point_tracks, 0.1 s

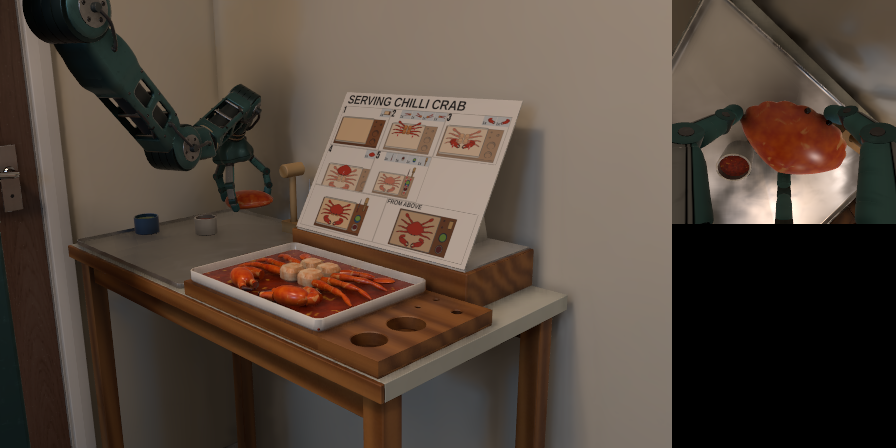R -226 -64 1716, 16 93 32, 78 8 -62, 106, tips 0 -62 153, 52 30 153, -54 31 152. Base. Camera 434, -2 -97 -25
0: (231.1, 148.5, 1.678)
1: (223.6, 195.1, 1.755)
2: (260.0, 198.0, 1.677)
3: (0.000, -0.062, 0.153)
4: (0.052, 0.030, 0.153)
5: (-0.054, 0.031, 0.152)
base: (0.000, 0.000, 0.000)

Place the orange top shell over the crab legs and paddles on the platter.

0: (225.4, 144.1, 1.665)
1: (223.8, 190.8, 1.743)
2: (258.8, 190.0, 1.680)
3: (0.000, -0.054, 0.153)
4: (0.039, 0.022, 0.152)
5: (-0.038, 0.023, 0.152)
